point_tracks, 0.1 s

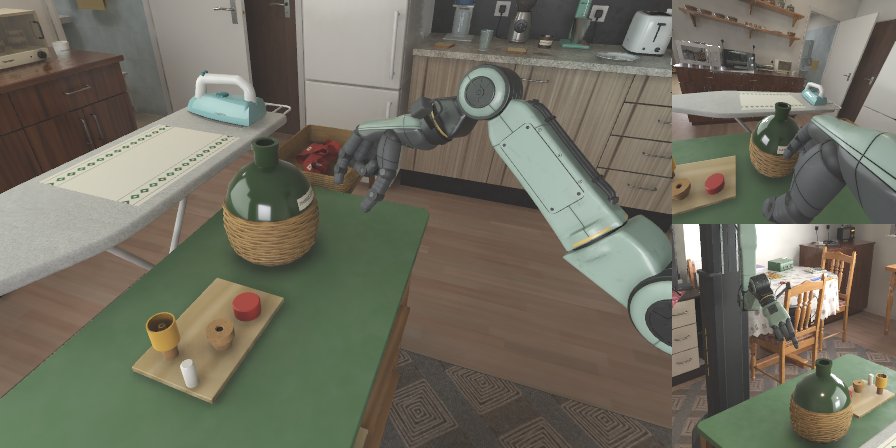R 31 -63 699, -45 82 36, -52 -57 64, 45, tips 20 12 149, 19 100 150, 8 53 90, -13 48 80. Camera 588, 1 -83 -56
0: (386.6, 124.3, 0.656)
1: (363.2, 196.7, 0.678)
2: (342.8, 177.7, 0.720)
3: (0.020, 0.012, 0.149)
4: (0.019, 0.100, 0.150)
5: (0.008, 0.053, 0.090)
6: (-0.013, 0.048, 0.080)

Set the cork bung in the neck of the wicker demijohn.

0: (370.7, 150.6, 0.648)
1: (338.5, 220.1, 0.665)
2: (323.4, 198.2, 0.712)
3: (0.020, 0.011, 0.149)
